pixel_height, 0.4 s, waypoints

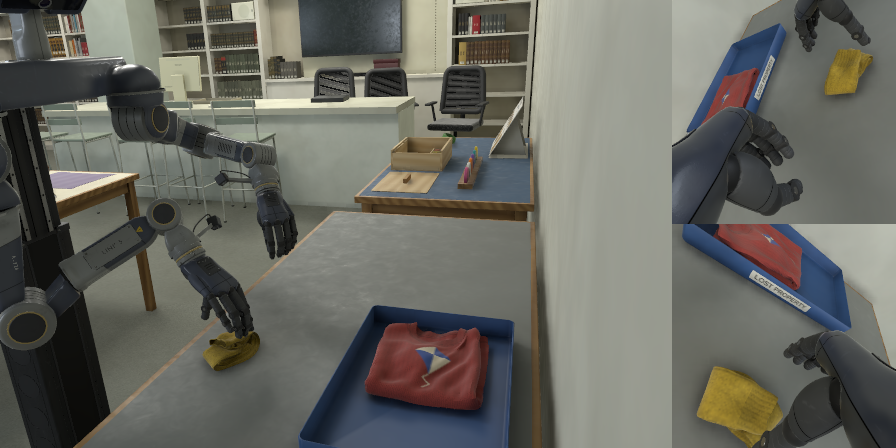R -247 511 932, 0 100 -1, 85 0 -53, 96, tips 15 -10 124, 21 104 125, 4 105 126, -13 105 122, -28 102 104. L -176 458 1169, 0 100 -1, -37 1 93, 24, tips 15 -27 125, 21 -66 126, 4 -66 125, -13 -67 122, -28 -69 109. Base. Camera 599, -2 32 95, 100 5 0

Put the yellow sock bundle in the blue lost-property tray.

R229330056501511501500t500500500i500500500m500500500r500499500l500501499 L276245142500488500499t500501500i500499499m500500500r500500500l500501500 B500500500
